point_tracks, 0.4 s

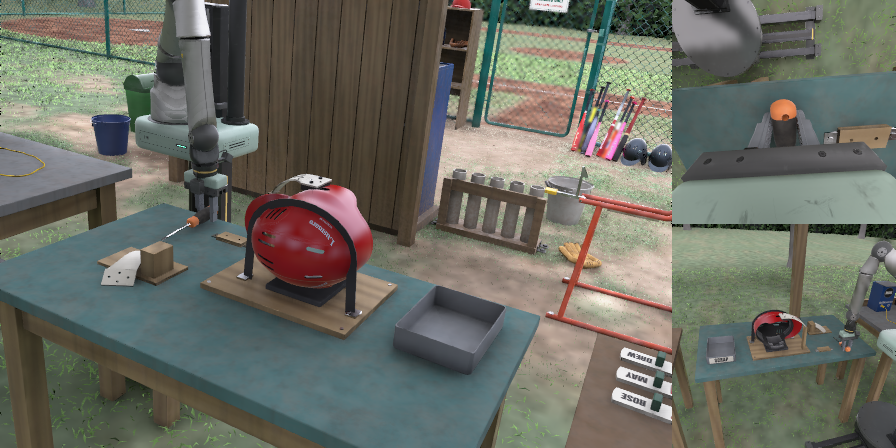R -353 -24 1700, -4 91 41, 88 23 -41, 33. Base. Camera 656, 8 -93 -37
0: (204.3, 172.8, 1.651)
1: (198.6, 212.0, 1.711)
2: (213.9, 216.3, 1.690)
base: (0.000, 0.000, 0.000)

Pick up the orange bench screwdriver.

0: (193.0, 154.3, 1.586)
1: (205.3, 190.8, 1.666)
2: (210.6, 192.2, 1.655)
